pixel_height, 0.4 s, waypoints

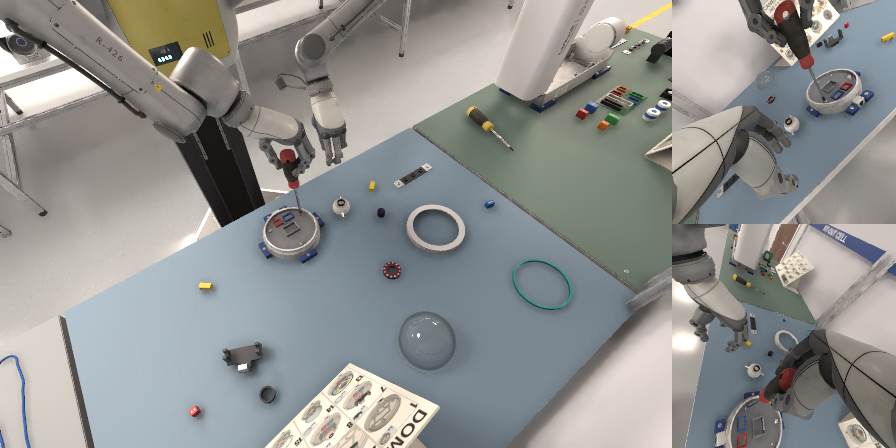R -119 498 524, 1 100 1, 100 -1 0, 26, tips 15 28 134, 25 69 135, 7 71 135, -11 65 132. L -47 612 675, 0 100 0, -40 0 92, 42, tips 14 -22 134, 26 -80 135, 7 -80 135, -11 -44 71. Base. Camera 705, -3 81 59, 100 4 0

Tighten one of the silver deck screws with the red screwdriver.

R288157217501460500485t493518495i499490497m501494498 L327152093500500500499t500500500i500500500m500500500r500500500 B500500500
